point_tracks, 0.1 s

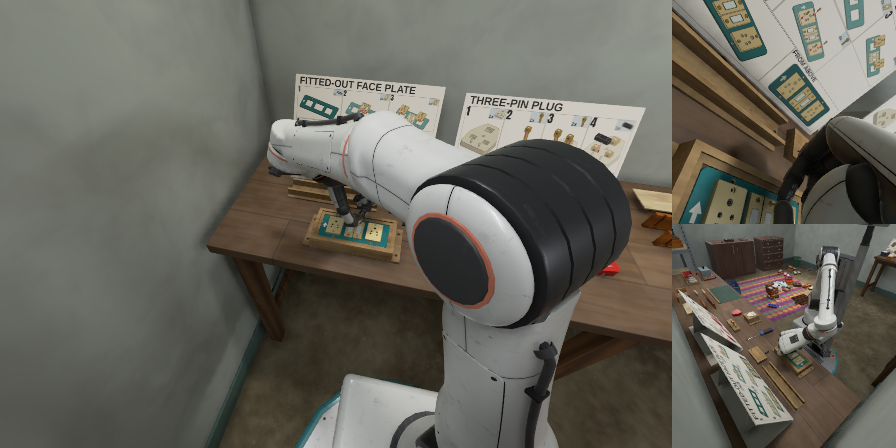R 70 -9 739, 33 82 47, 59 -57 57, 0, tips 24 55 155, 27 75 157, 9 62 100, -14 57 89, -30 56 80. Base. Camera 605, 0 -66 -75
0: (347.6, 177.6, 0.683)
1: (360.1, 221.6, 0.733)
2: (364.3, 217.3, 0.745)
3: (0.024, 0.055, 0.155)
4: (0.027, 0.075, 0.157)
5: (0.009, 0.062, 0.100)
6: (-0.014, 0.057, 0.089)
7: (-0.030, 0.056, 0.080)
base: (0.000, 0.000, 0.000)

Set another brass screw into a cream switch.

0: (348.3, 178.3, 0.684)
1: (360.6, 222.2, 0.734)
2: (364.8, 217.9, 0.746)
3: (0.025, 0.057, 0.154)
4: (0.027, 0.073, 0.155)
5: (0.009, 0.061, 0.100)
6: (-0.014, 0.058, 0.089)
